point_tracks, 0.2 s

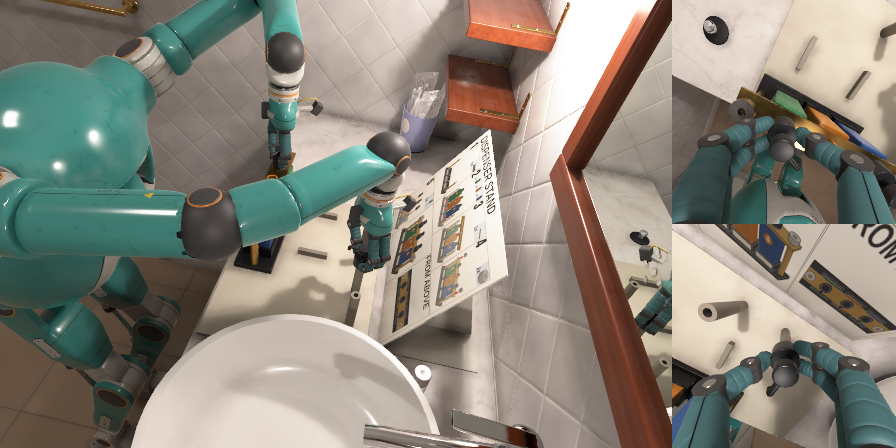R 51 61 918, -13 73 67, 44 65 -62, 22, tips 0 -21 144, 12 18 146, -12 19 146. L -120 -142 1041, -12 73 67, 26 68 -69, 22, tips 0 20 145, 12 -19 146, -12 -20 146. Base. Camera 773, 12 -73 -68
0: (373.5, 207.9, 0.837)
1: (356.7, 247.6, 0.931)
2: (367.3, 262.9, 0.905)
3: (0.000, -0.021, 0.144)
4: (0.012, 0.018, 0.146)
5: (-0.012, 0.019, 0.146)
10: (281.8, 107.3, 0.960)
11: (281.3, 162.7, 1.027)
12: (277.8, 151.4, 1.055)
13: (0.000, 0.020, 0.145)
14: (0.012, -0.019, 0.146)
15: (-0.012, -0.020, 0.146)
base: (0.000, 0.000, 0.000)

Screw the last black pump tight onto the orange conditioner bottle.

0: (373.3, 207.8, 0.838)
1: (358.3, 250.1, 0.927)
2: (365.2, 260.0, 0.910)
3: (0.000, 0.000, 0.136)
4: (0.012, 0.003, 0.140)
5: (-0.012, 0.001, 0.139)
10: (281.8, 107.0, 0.961)
11: (277.2, 160.0, 1.031)
12: (281.1, 153.4, 1.051)
13: (0.000, -0.004, 0.134)
14: (0.012, 0.001, 0.139)
15: (-0.012, -0.002, 0.139)
